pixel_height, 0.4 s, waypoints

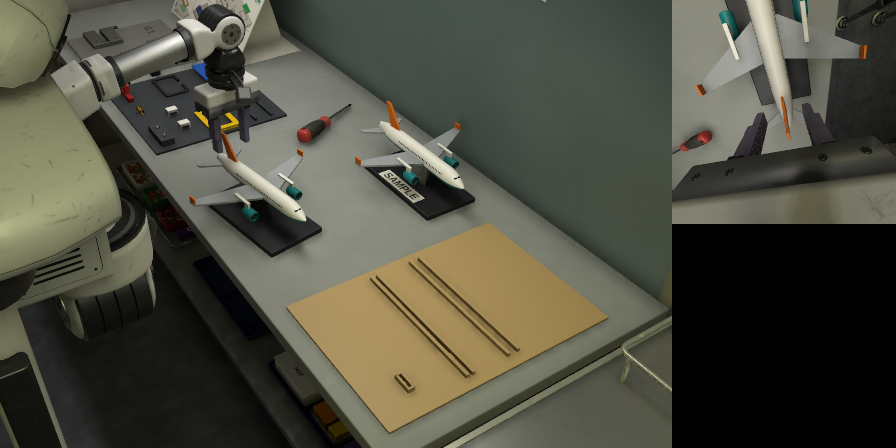R -193 774 1256, 0 100 -1, -75 -1 -66, 50. Base. Camera 907, 0 61 79, 100 0 0

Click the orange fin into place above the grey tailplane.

R213110203500501500500 B500501500
